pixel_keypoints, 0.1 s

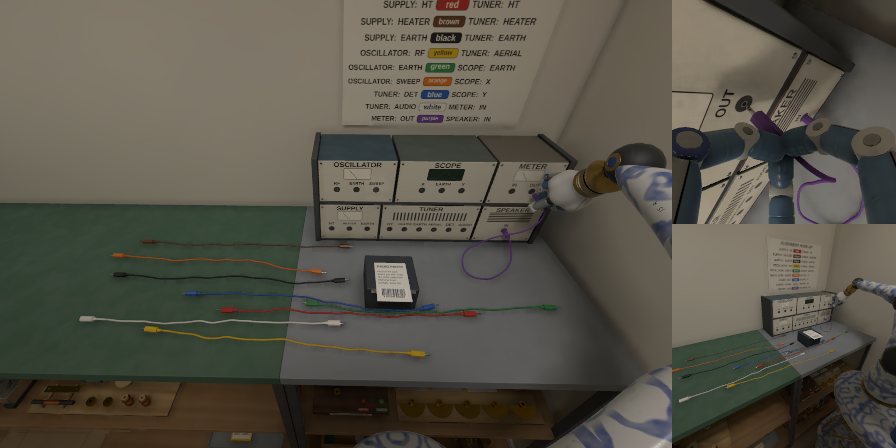R 514 -54 759, 4 18 98, -3 98 -18, 0, tips 0 -8 131, 8 2 134, -8 2 134. Base. Head 1 39. Camera 619, 0 -78 -63

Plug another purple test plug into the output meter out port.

R735443506701457506701473505t500509494i481492484m518492484 B500500500 E500500
